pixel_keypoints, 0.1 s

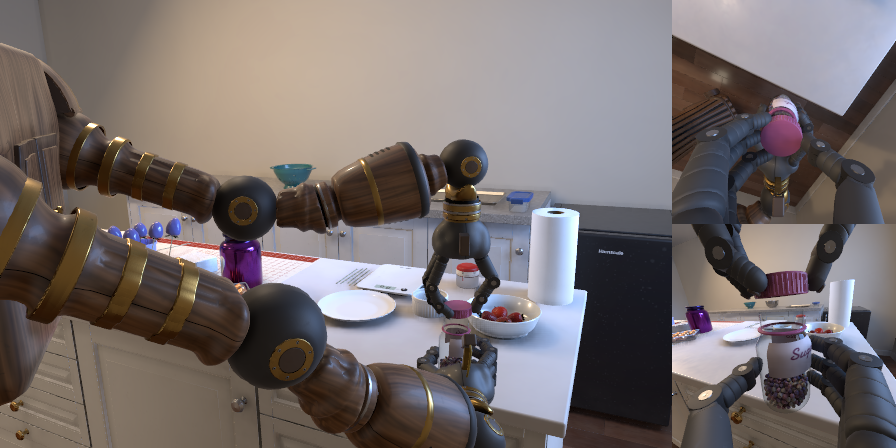R 202 221 913, 10 -26 96, 99 -1 -11, 47, tips 0 -32 145, 23 33 147, 0 33 146, -23 32 146. L 205 133 892, 3 97 24, 99 0 -11, 40, tips 0 26 144, 23 -23 146, 0 -32 147, -23 -19 145. Camera 540, -3 -97 -24

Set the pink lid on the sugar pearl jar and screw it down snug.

R626749500601690499632691500t500526491i500483496m500482496r500483496 L623514499635618500607617499t500474490i500513496m500521495r500508497
